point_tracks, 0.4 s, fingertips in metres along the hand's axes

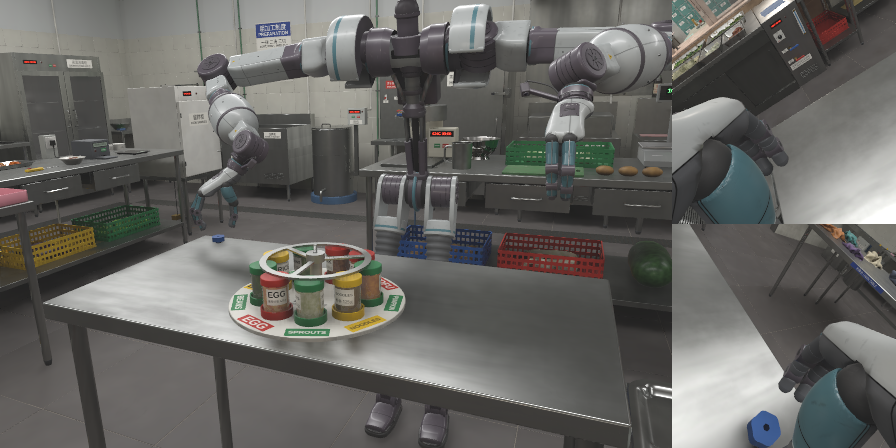R -361 -4 1564, 2 97 25, -98 7 -16, 66, tips 21 15 153, 30 101 155, 6 102 154. L 435 -76 1014, 3 97 25, 38 -24 89, 75, tips 21 -11 153, 30 -105 155, 6 -106 155. Base. Camera 445, -3 -97 -25
0: (212.8, 182.7, 1.534)
1: (230.5, 220.8, 1.571)
2: (201.7, 222.7, 1.557)
3 thumb: (0.021, 0.015, 0.153)
4 index: (0.030, 0.101, 0.155)
5 middle: (0.006, 0.102, 0.154)
10: (561.0, 122.5, 0.984)
11: (555.9, 180.5, 1.056)
12: (555.9, 188.9, 0.971)
13 thumb: (0.021, -0.011, 0.153)
14 index: (0.030, -0.105, 0.155)
15 middle: (0.006, -0.106, 0.155)
base: (0.000, 0.000, 0.000)

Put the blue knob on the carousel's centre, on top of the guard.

0: (213.6, 187.9, 1.534)
1: (228.7, 226.0, 1.570)
2: (205.0, 227.6, 1.558)
3 thumb: (0.021, 0.022, 0.153)
4 index: (0.030, 0.094, 0.155)
5 middle: (0.006, 0.094, 0.154)
10: (560.9, 122.4, 0.984)
11: (555.8, 180.4, 1.056)
12: (555.8, 188.8, 0.971)
13 thumb: (0.021, -0.010, 0.153)
14 index: (0.030, -0.106, 0.155)
